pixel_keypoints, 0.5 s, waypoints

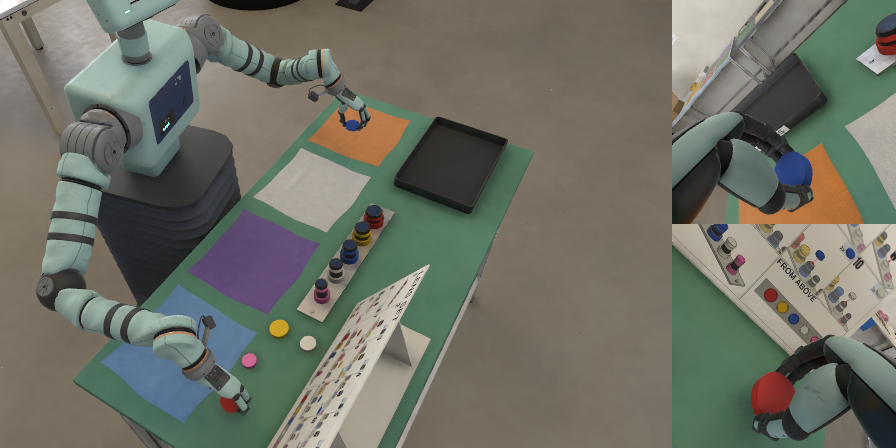R -211 359 1085, 0 65 76, 82 43 -37, 41, tips 13 11 105, 18 64 105, 3 65 105. L 49 -288 1534, 0 65 76, -96 -20 17, 33, tips 13 -16 104, 18 -60 105, 4 -62 105. Base. Camera 1103, 0 -65 -76

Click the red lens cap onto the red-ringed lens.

R405666497404700495420718500t503531492i498480495m500489497 L517299500510350499521352501t501478494i499514496m500508498 B500500500
